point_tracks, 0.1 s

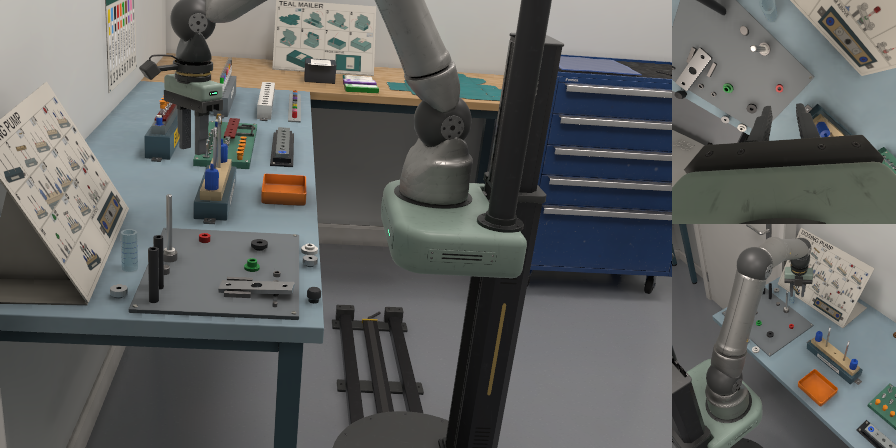R -262 -145 1408, -7 93 37, -74 -30 60, 34. Base. Camera 598, 7 -93 -37
0: (192.0, 78.4, 1.364)
1: (201.3, 147.4, 1.392)
2: (182.6, 140.3, 1.425)
base: (0.000, 0.000, 0.000)

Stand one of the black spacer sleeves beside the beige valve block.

0: (183.4, 84.7, 1.307)
1: (192.8, 156.5, 1.335)
2: (174.2, 148.7, 1.369)
